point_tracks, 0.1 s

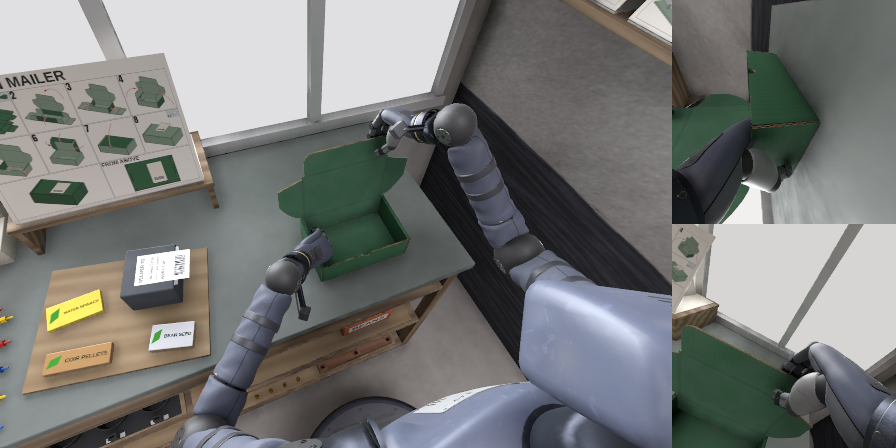R 93 -180 809, -35 43 83, -36 -88 31, 13, tips 15 33 124, 21 61 125, 4 60 125, -12 61 122, -28 62 110. L -67 64 924, -31 -13 94, -91 34 -25, 3, tips 11 -38 123, 22 -55 124, 5 -57 124, -13 -58 121, -28 -58 109. Base. Camera 810, 7 -59 -81
0: (401.7, 108.2, 0.709)
1: (378.3, 150.9, 0.803)
2: (372.6, 139.1, 0.814)
3: (0.015, 0.033, 0.124)
4: (0.021, 0.061, 0.125)
5: (0.004, 0.060, 0.125)
6: (-0.012, 0.061, 0.122)
7: (-0.028, 0.062, 0.110)
10: (321.8, 257.3, 0.811)
11: (305.2, 248.9, 0.921)
12: (313.4, 245.7, 0.927)
13: (0.011, -0.038, 0.123)
14: (0.022, -0.055, 0.124)
15: (0.005, -0.057, 0.124)
16: (-0.013, -0.058, 0.121)
17: (-0.028, -0.058, 0.109)
base: (0.000, 0.000, 0.000)

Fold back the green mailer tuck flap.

0: (401.2, 108.0, 0.710)
1: (377.3, 149.5, 0.806)
2: (372.8, 140.1, 0.814)
3: (0.015, 0.036, 0.124)
4: (0.021, 0.057, 0.125)
5: (0.004, 0.055, 0.125)
6: (-0.012, 0.056, 0.122)
7: (-0.028, 0.056, 0.110)
10: (320.9, 258.9, 0.817)
11: (305.0, 249.4, 0.927)
12: (312.0, 246.6, 0.932)
13: (0.017, -0.072, 0.105)
14: (0.020, -0.039, 0.116)
15: (0.005, -0.048, 0.120)
16: (-0.012, -0.054, 0.120)
17: (-0.028, -0.056, 0.109)
